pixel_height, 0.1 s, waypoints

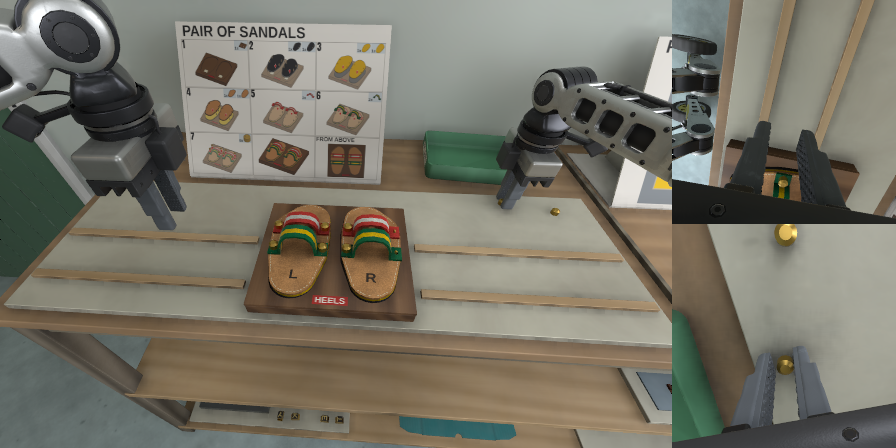R 331 399 455, 0 100 0, -6 0 -100, 17. L -215 279 292, 0 100 0, 5 0 100, 24. Base. Head 3 46. Camera 425, 0 72 70, 100 0 0

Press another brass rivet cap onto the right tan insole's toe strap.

R505198026500501499483 L170210147500500500500 B500500500 E499500
